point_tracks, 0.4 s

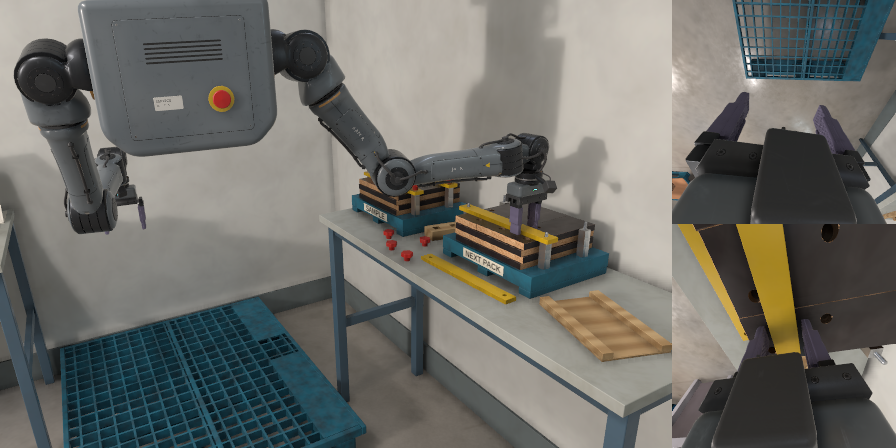R 491 8 1402, 4 94 33, 89 -19 41, 48. L -636 9 1622, 5 94 34, 95 -15 27, 94. Base. Camera 1501, -5 -94 -34
0: (526.6, 181.7, 1.363)
1: (513.2, 228.6, 1.388)
2: (532.8, 223.7, 1.417)
10: (117.1, 187.7, 1.582)
11: (144.3, 223.2, 1.637)
12: (104.3, 228.7, 1.607)
base: (0.000, 0.000, 0.000)

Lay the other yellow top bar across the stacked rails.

0: (525.4, 179.5, 1.359)
1: (512.9, 226.6, 1.387)
2: (532.6, 221.1, 1.414)
10: (117.2, 187.6, 1.582)
11: (144.3, 223.1, 1.637)
12: (104.4, 228.7, 1.607)
